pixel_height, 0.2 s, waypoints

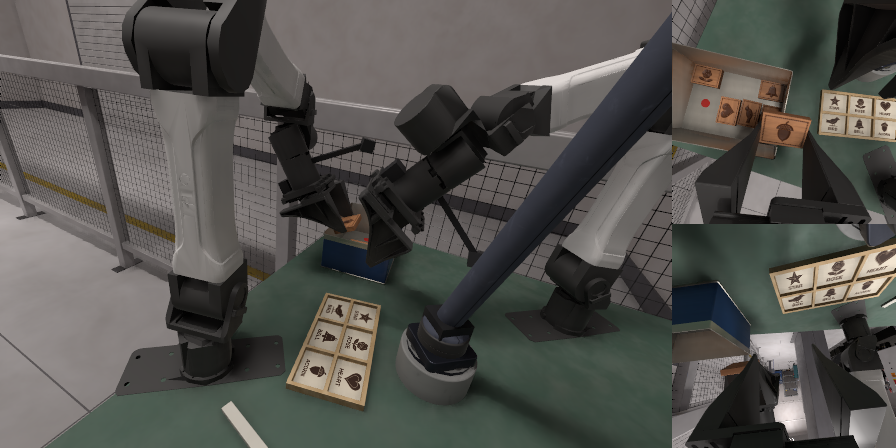R 89 236 421, -64 75 20, -26 4 -96, 69. L 42 238 524, 48 87 -12, -30 3 -95, 54. Camera 358, 4 43 90, 100 -10 0

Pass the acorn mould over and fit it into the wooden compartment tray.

R371236132501502506500 L335228114497499487497
